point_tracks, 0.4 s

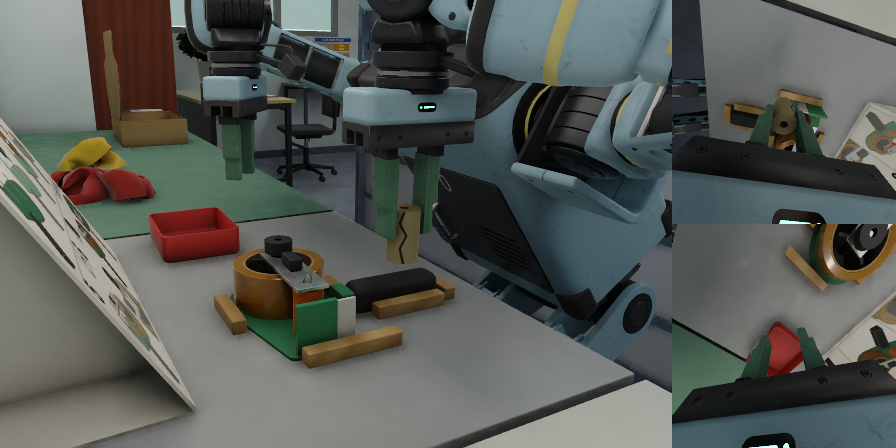R -130 -76 755, -1 96 28, -20 27 -94, 38. L 63 -2 517, -2 96 29, -88 12 -45, 29. Base. Camera 279, 1 -96 -29
0: (235.5, 75.4, 0.722)
1: (246.8, 163.1, 0.783)
2: (231.5, 170.7, 0.728)
10: (410.3, 88.1, 0.483)
11: (380.9, 223.7, 0.506)
12: (424.4, 217.5, 0.528)
base: (0.000, 0.000, 0.000)

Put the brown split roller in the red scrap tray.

0: (249.6, 72.1, 0.731)
1: (262.1, 157.8, 0.802)
2: (242.6, 167.8, 0.727)
10: (390.9, 86.8, 0.498)
11: (376.3, 216.8, 0.528)
12: (393.9, 214.4, 0.537)
